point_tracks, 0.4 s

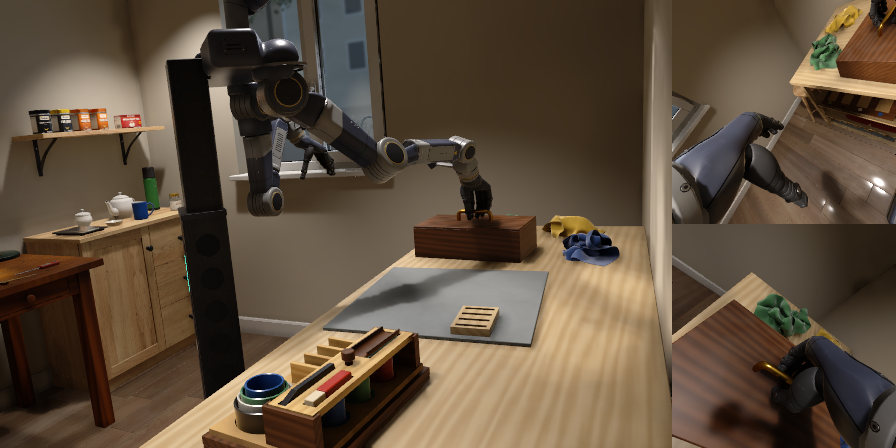R 416 -30 1714, 8 98 18, 53 -20 83, 21, tips 15 27 124, 21 64 126, 4 64 126, -13 66 122, -27 67 109. L -62 -171 1909, 9 98 18, -84 17 -52, 96, tips 15 12 123, 21 -106 124, 4 -106 125, -13 -107 122, -28 -104 102. Base. Camera 432, -9 -98 -18
0: (469.1, 174.3, 1.692)
1: (468.5, 214.5, 1.697)
2: (472.8, 212.0, 1.731)
3: (0.015, 0.027, 0.124)
4: (0.021, 0.064, 0.126)
5: (0.004, 0.064, 0.126)
6: (-0.013, 0.066, 0.122)
7: (-0.027, 0.067, 0.109)
10: (313.6, 137.6, 1.887)
11: (302.1, 175.1, 1.878)
12: (331.1, 171.0, 1.939)
13: (0.015, 0.012, 0.123)
14: (0.021, -0.106, 0.124)
15: (0.004, -0.106, 0.125)
16: (-0.013, -0.107, 0.122)
17: (-0.028, -0.104, 0.102)
base: (0.000, 0.000, 0.000)

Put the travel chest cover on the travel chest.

0: (469.1, 174.2, 1.692)
1: (469.3, 214.0, 1.703)
2: (472.1, 212.4, 1.725)
3: (0.015, 0.034, 0.124)
4: (0.021, 0.054, 0.126)
5: (0.004, 0.054, 0.126)
6: (-0.013, 0.058, 0.122)
7: (-0.027, 0.060, 0.109)
10: (313.7, 137.6, 1.887)
11: (302.1, 175.1, 1.879)
12: (331.2, 171.0, 1.939)
